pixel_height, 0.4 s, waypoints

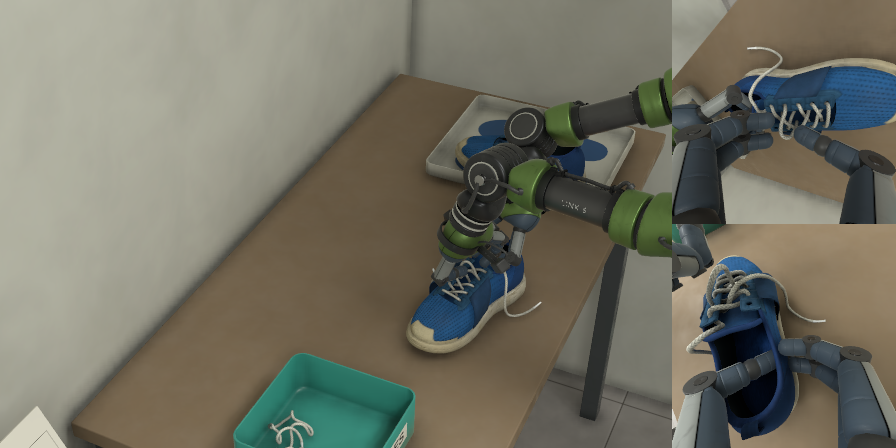R 226 1160 1480, -58 75 -33, -49 1 87, 0, tips 0 -11 128, 12 4 128, -12 10 132. L 205 1106 1402, 18 87 45, -79 40 -47, 19, tips 0 18 129, 12 -18 131, -12 -18 130. Base. Camera 1213, -1 59 81, 100 1 0

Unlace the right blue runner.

R477264048501500501499t500515490i500491494m500484490 L473272086503501503486t500490494i500508497m500508497 B500500500
